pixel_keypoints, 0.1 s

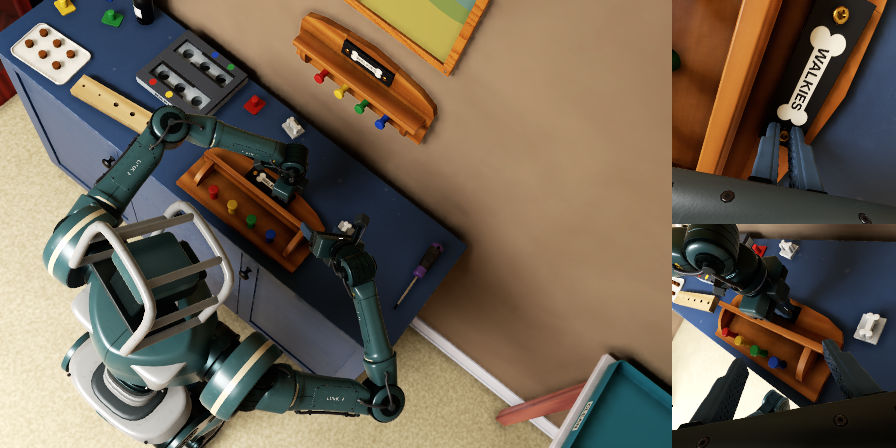R -36 13 1580, -40 -39 83, 87 12 47, 75. L -131 -78 1795, -15 38 91, 45 -79 41, 10. Base. Camera 1671, 16 -38 -91

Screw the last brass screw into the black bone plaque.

L455426502452452501449461503 B500500500
